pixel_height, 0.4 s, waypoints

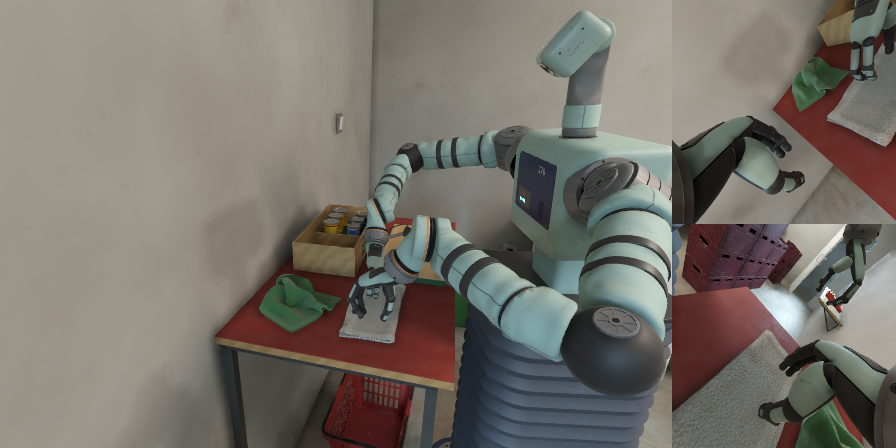R 102 494 872, 0 100 0, -26 0 -97, 50, tips 13 8 104, 17 70 105, 3 71 105. L 70 419 643, 0 100 0, 91 0 -42, 30, tips 12 -18 104, 17 -60 105, 3 -61 105. Base. Camera 564, 0 34 94, 100 0 0

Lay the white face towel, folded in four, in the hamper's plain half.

R378287070500500500501t500500500i500500500m500500500 L372312145500500500499t500500500i500500500m500500500 B508500500
